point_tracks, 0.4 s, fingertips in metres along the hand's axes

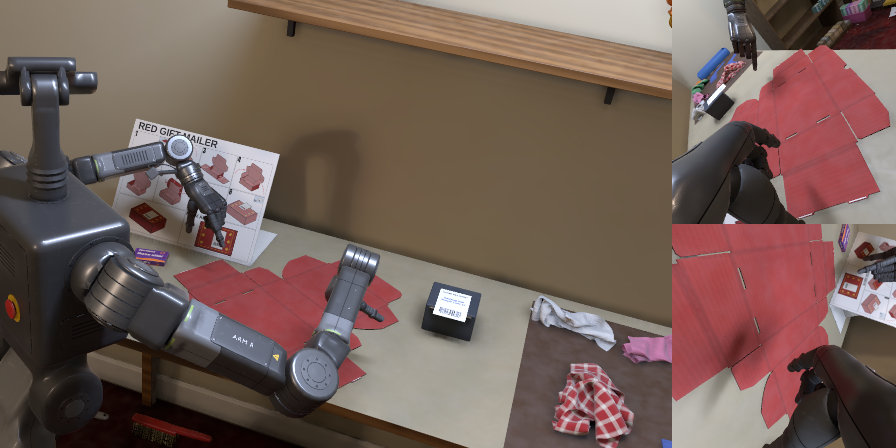R 46 194 1739, 46 58 67, -77 -11 62, 72, tips 15 -12 123, 15 105 124, 6 43 75, -10 40 66, -21 39 60. L -326 30 1977, -4 90 43, -79 -29 54, 72, tips 15 12 123, 15 -105 124, 6 -44 74, -10 -40 66, -21 -39 60. Base. Camera 1114, 12 -87 -48
0: (330.8, 282.7, 1.659)
1: (372.9, 315.4, 1.711)
2: (339.9, 308.0, 1.768)
3 thumb: (0.015, -0.012, 0.123)
4 index: (0.015, 0.105, 0.124)
5 middle: (0.006, 0.043, 0.075)
6 ring: (-0.010, 0.040, 0.066)
7 little: (-0.021, 0.039, 0.060)
10: (202.9, 190.6, 1.926)
11: (191.6, 229.5, 2.002)
12: (217.4, 240.5, 1.952)
13 thumb: (0.015, 0.012, 0.123)
14 index: (0.015, -0.105, 0.124)
15 middle: (0.006, -0.044, 0.074)
16 ring: (-0.010, -0.040, 0.066)
17 little: (-0.021, -0.039, 0.060)
base: (0.000, 0.000, 0.000)

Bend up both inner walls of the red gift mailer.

0: (346.5, 295.7, 1.619)
1: (366.9, 347.9, 1.661)
2: (337.8, 327.0, 1.720)
4 index: (0.016, 0.106, 0.124)
5 middle: (0.006, 0.044, 0.076)
7 little: (-0.021, 0.038, 0.060)
10: (202.9, 190.6, 1.926)
11: (191.6, 229.6, 2.002)
12: (217.4, 240.6, 1.952)
14 index: (0.015, -0.106, 0.124)
15 middle: (0.007, -0.043, 0.074)
16 ring: (-0.010, -0.040, 0.067)
17 little: (-0.021, -0.038, 0.060)
